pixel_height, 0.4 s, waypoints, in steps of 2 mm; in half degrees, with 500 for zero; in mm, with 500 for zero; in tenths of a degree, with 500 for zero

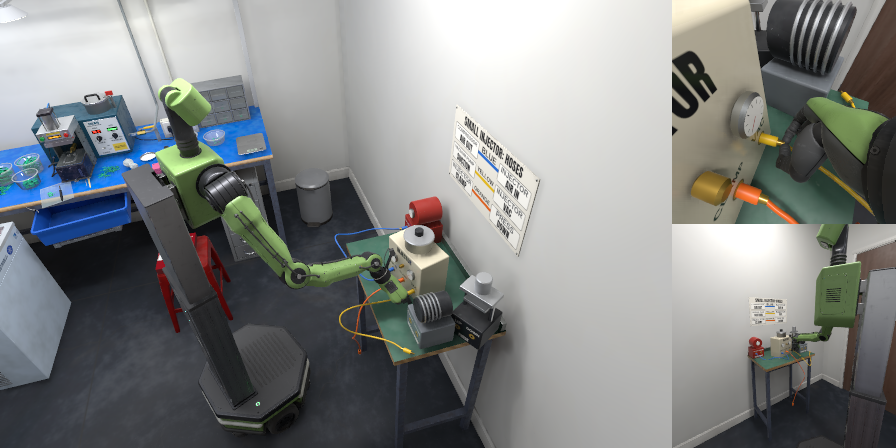R 166 1293 1066, 34 86 37, 45 19 -87, 0, tips 17 39 106, 19 54 107, 6 45 63, -10 43 56. Base. Camera 2131, -5 65 76, 100 7 0

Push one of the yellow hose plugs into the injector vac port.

R406294421500499499500t504522484i505479485m500500500r500500500
